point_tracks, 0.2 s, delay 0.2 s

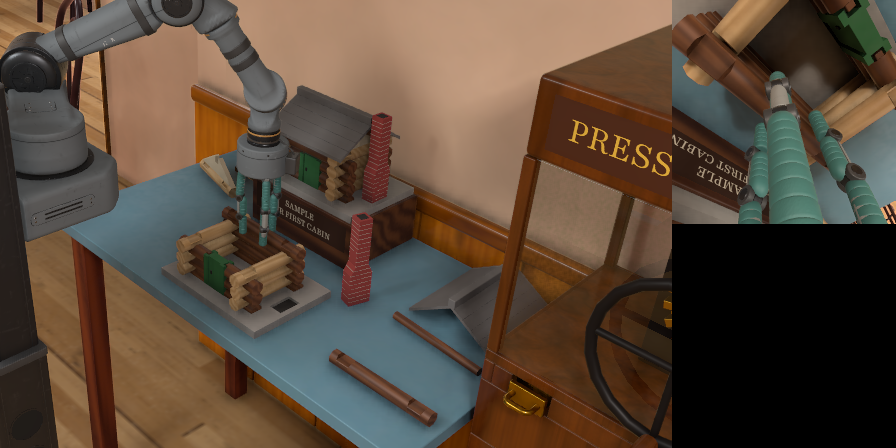R -155 12 1742, -8 87 49, -69 31 -66, 54. Base. Camera 997, 7 -86 -50
0: (260.8, 176.2, 1.683)
1: (271.8, 223.6, 1.766)
2: (244.6, 234.9, 1.718)
base: (0.000, 0.000, 0.000)

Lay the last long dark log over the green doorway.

0: (261.3, 170.6, 1.675)
1: (272.2, 218.4, 1.758)
2: (244.8, 229.6, 1.709)
